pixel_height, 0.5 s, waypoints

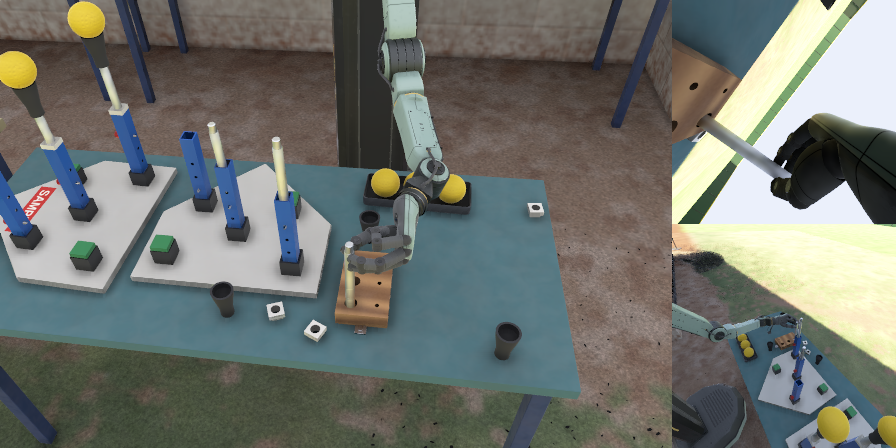R 7 810 725, -93 0 -37, 37 0 -93, 14, tips 19 37 148, 31 71 150, 8 71 150, -13 49 71. Base. Camera 991, -2 71 71, 100 3 0

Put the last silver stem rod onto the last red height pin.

R345232244500500500486t502518495i498489496m500492496r500503496 B500500500
